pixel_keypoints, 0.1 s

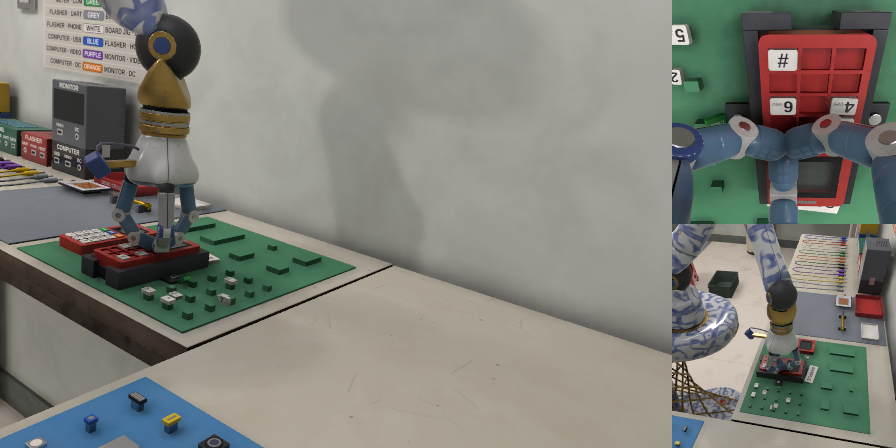R -230 33 713, -13 96 24, -43 -27 86, 0, tips 0 -7 133, 7 4 133, -6 3 133. Base. Camera 1122, 13 -96 -24

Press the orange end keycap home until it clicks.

R327404502324545501321537501t500510493i486493489m514492489 B500500500
